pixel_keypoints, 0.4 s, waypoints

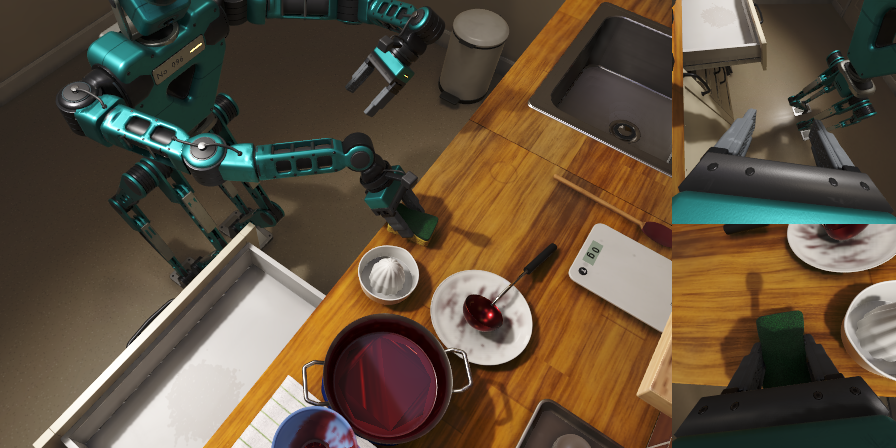R 162 -7 1145, 57 65 51, -44 76 -47, 54. L 58 -287 1212, -65 65 40, -49 -75 44, 75. Camera 1910, 2 -52 -85

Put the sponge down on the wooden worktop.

R545439503582471506565521498 L560251500
